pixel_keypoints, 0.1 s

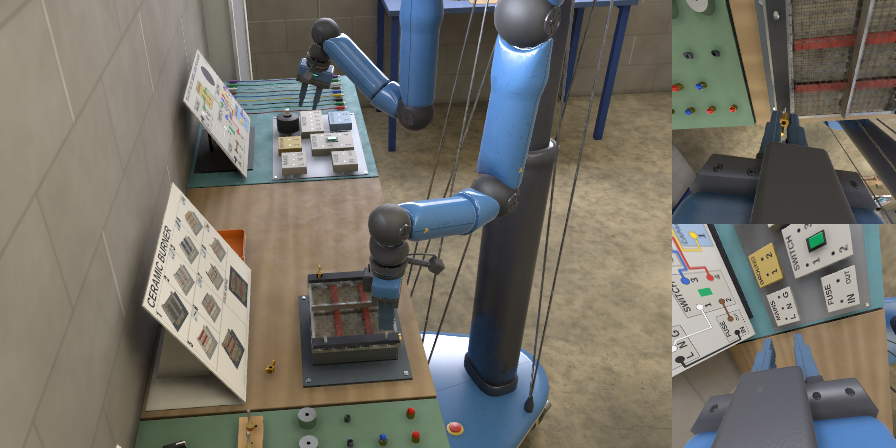R -79 -347 1937, -23 71 67, 97 24 7, 29. L 99 186 1314, 2 83 56, 18 -56 81, 13. Base. Camera 1841, -2 -83 -56

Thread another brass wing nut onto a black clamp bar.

L551571502550638498549649506 B500500500
